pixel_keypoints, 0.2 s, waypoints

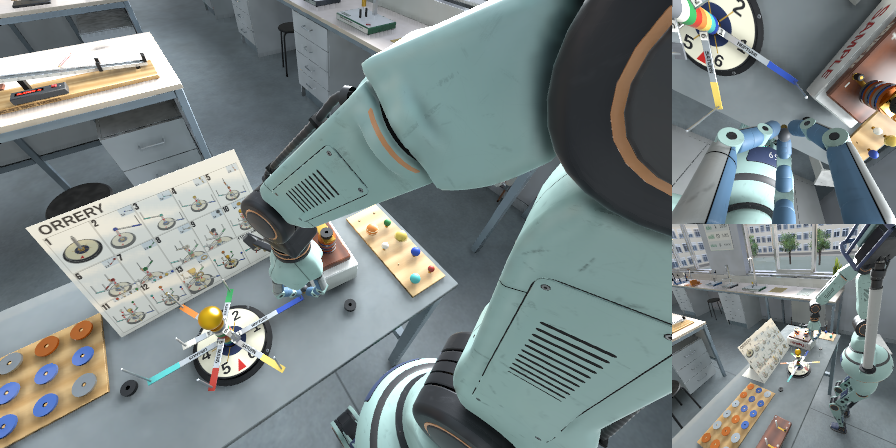R -65 126 564, 2 60 80, 82 -47 33, 11, tips 0 -13 146, 12 7 147, -12 7 147. Base. Camera 1540, 0 -63 -78

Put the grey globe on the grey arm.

R392587399407636414417628409t500503499i496498498m504498498 B500500500
